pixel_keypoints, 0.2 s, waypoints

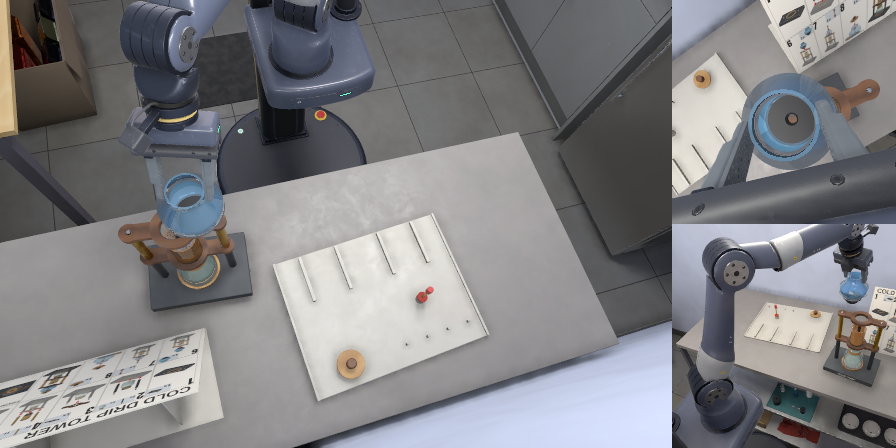R -220 -50 705, -9 73 68, -100 -4 -8, 57. Base. Camera 1103, 9 -37 -92

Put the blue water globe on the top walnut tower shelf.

R324336517358446513312440516 B500500500
